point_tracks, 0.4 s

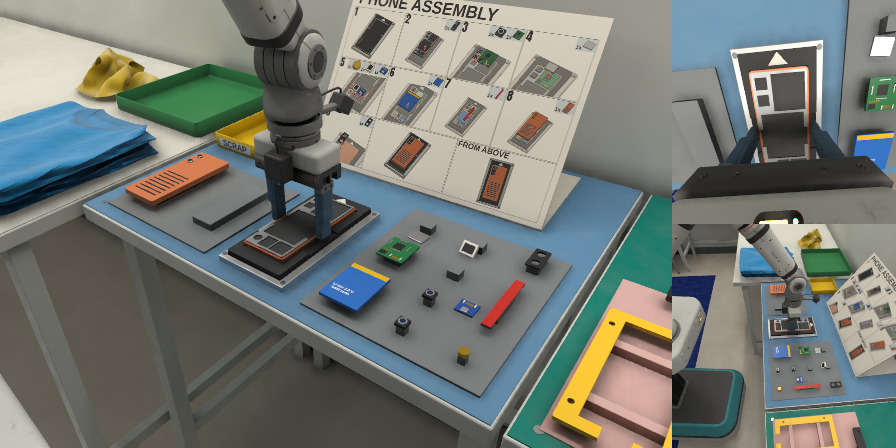R -49 -6 783, 2 85 53, 79 32 -53, 71. Base. Camera 450, -2 -84 -54
0: (294.7, 138.2, 0.719)
1: (275.5, 208.3, 0.807)
2: (325.0, 229.0, 0.759)
base: (0.000, 0.000, 0.000)

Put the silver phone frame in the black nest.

0: (295.3, 143.5, 0.723)
1: (277.7, 213.3, 0.810)
2: (323.7, 232.8, 0.765)
